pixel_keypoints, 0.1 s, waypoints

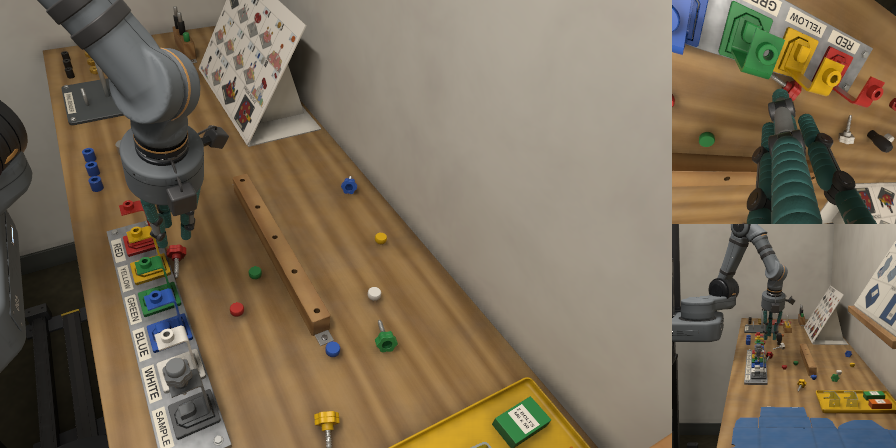R -259 11 775, -21 54 81, -98 -10 -19, 28. Base. Camera 672, 4 -73 -69

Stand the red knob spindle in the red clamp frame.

R333446558352509554322508552 B500500500
